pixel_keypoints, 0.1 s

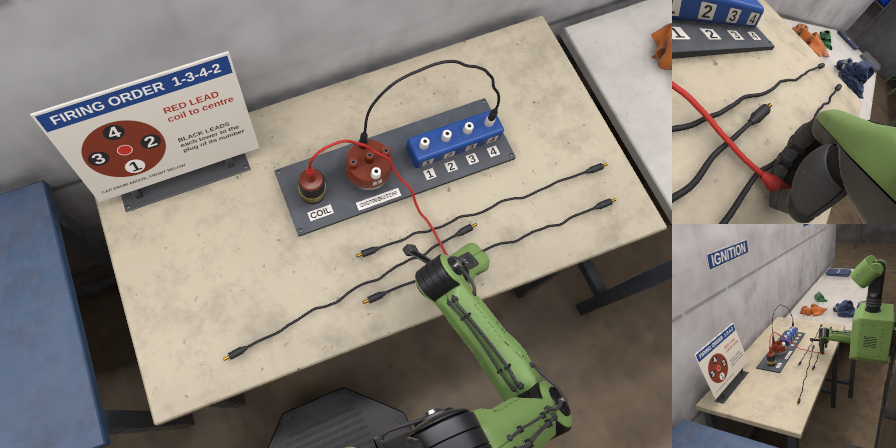R 269 100 1259, 3 37 93, 80 -56 20, 10, tips 15 34 124, 24 59 125, 6 58 125, -10 40 58. Base. Camera 1242, 0 -32 -95

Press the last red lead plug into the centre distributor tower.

R631541503618571503624564502t503523491i498489496m499488495r500501499 B500500500
